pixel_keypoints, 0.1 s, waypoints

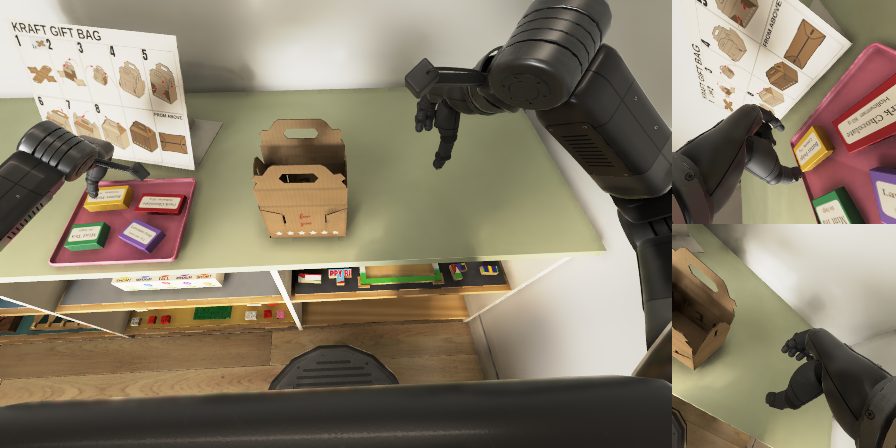R 155 -134 476, 0 52 85, -14 -85 52, 70, tips 15 4 124, 21 89 125, 4 90 125, -12 90 121, -27 92 108. L -524 -102 647, -52 49 70, 9 85 -52, 44, tips 15 -6 125, 15 -87 125, 6 -44 75, -10 -40 66, -22 -39 59. Base. Head -2 57. Camera 1389, 0 -52 -85

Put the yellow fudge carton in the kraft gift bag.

R619271502601405504585351499t499500500i500500500m500501500r500500500 L274394552271463544280427547t500500500i500500500m500500499r500500500l501500501 B500500500 E496498
